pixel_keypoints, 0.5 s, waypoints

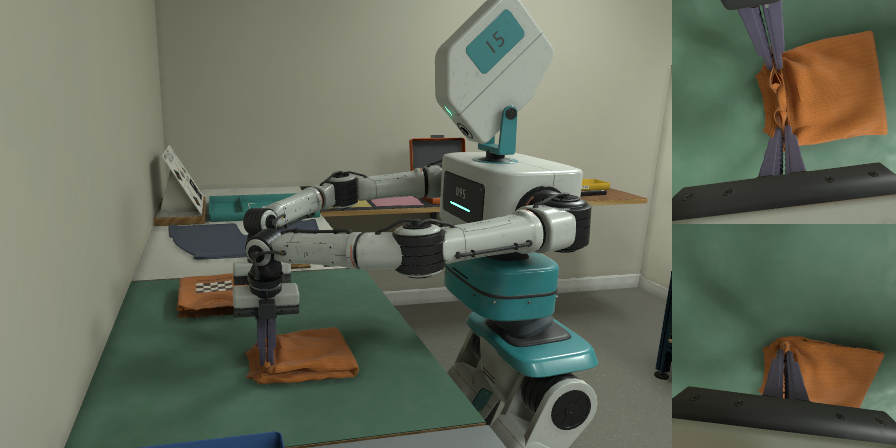R -168 251 1307, 2 100 9, 98 -3 18, 4. L -146 282 1185, -4 92 39, 98 -3 18, 5. Base. Camera 1416, 1 -97 -25

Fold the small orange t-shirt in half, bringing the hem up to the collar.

R422584498414661497433659500 L426627497438697500414701496 B500500500
